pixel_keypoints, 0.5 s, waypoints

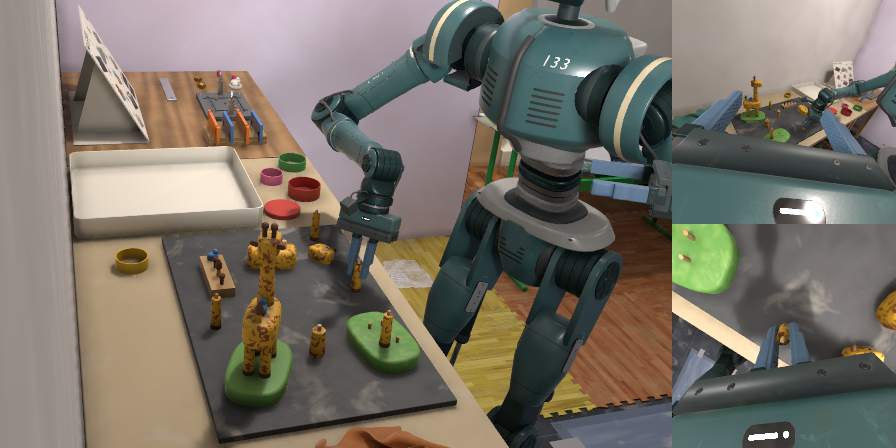R 42 89 1532, -21 95 21, -90 -27 33, 16. L 383 -68 1155, -95 -15 25, 29 -30 91, 110. Base. Camera 845, 9 -88 -46

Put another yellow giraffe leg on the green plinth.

R555475454541570458532563456 L847446500 B499500500
